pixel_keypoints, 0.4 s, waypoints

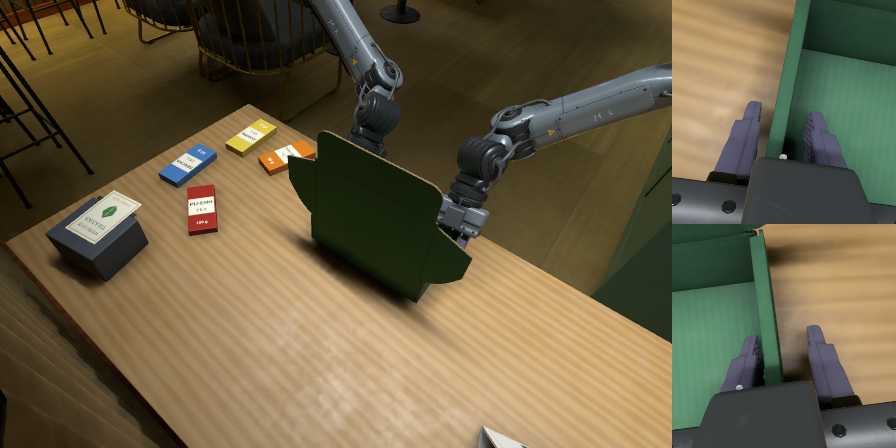R -7 -43 872, -44 84 33, -81 -53 27, 38. L 199 73 787, -31 91 26, -82 -40 41, 38. Base. Camera 678, 5 -64 -77

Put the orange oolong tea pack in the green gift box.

R532347462517437464494415466 L645427449603508452633527450 B500500500
